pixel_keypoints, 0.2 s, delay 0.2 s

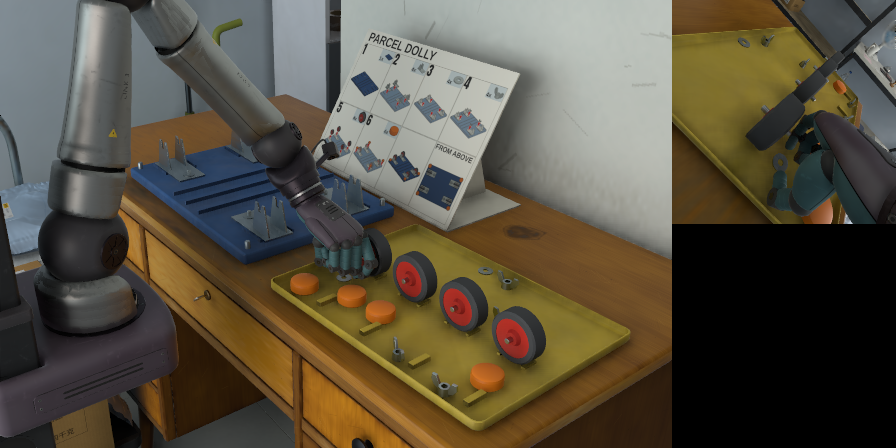R 13 84 1306, 2 90 43, 80 24 -54, 17, tips 17 24 107, 17 69 108, 6 43 74, -10 40 66, -21 39 59. Base. Camera 661, 0 -90 -44

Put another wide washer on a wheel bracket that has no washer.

R506481503498579503516589503t499500500i500500500m500500499r500500500l500500499
